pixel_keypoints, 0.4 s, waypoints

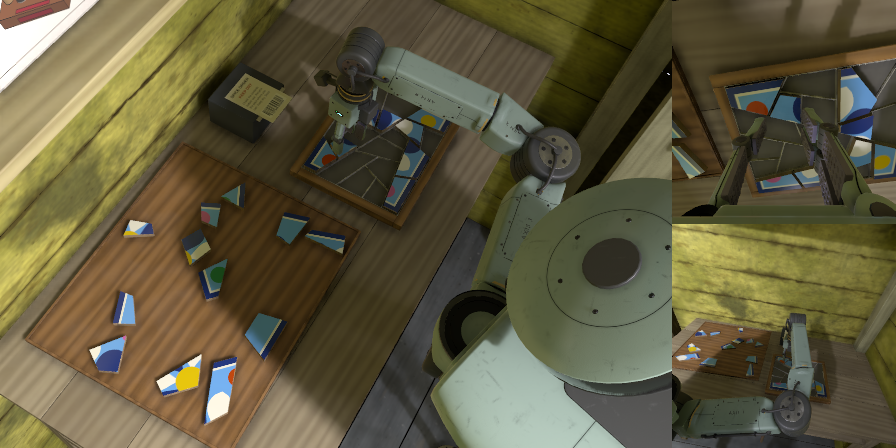R 22 -173 1467, -8 47 88, 61 -67 42, 45. Base. Camera 1267, 9 -48 -87

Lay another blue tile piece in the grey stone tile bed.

R455378456439446459465420458 B500500500
